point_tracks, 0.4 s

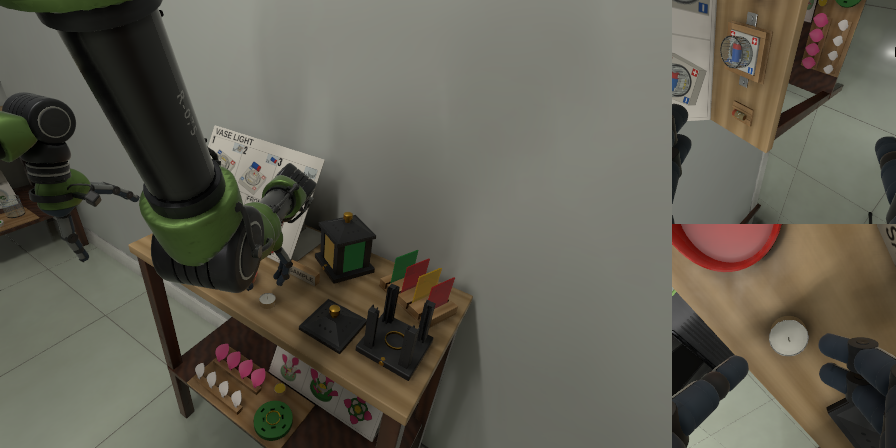R -163 128 852, -5 85 52, 90 -19 39, 50, tips 0 -34 145, 12 33 147, -12 33 147. L -470 0 768, 16 51 85, -39 82 -41, 126, tips 0 75 145, 12 -74 147, -12 -74 147. Camera 1457, 6 -85 -52
0: (260.6, 235.3, 0.790)
1: (248.1, 283.1, 0.839)
2: (278.0, 275.7, 0.866)
3: (0.000, -0.034, 0.145)
4: (0.012, 0.033, 0.147)
5: (-0.012, 0.033, 0.147)
10: (59.1, 188.7, 0.666)
11: (81.3, 253.4, 0.738)
12: (127.5, 194.7, 0.798)
13: (0.000, 0.075, 0.145)
14: (0.012, -0.074, 0.147)
15: (-0.012, -0.074, 0.147)

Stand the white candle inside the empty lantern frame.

0: (262.4, 248.1, 0.808)
1: (250.0, 294.2, 0.857)
2: (279.4, 286.5, 0.884)
4: (0.012, 0.033, 0.146)
5: (-0.012, 0.033, 0.146)
10: (59.2, 188.7, 0.666)
11: (81.3, 253.3, 0.738)
12: (127.6, 194.7, 0.798)
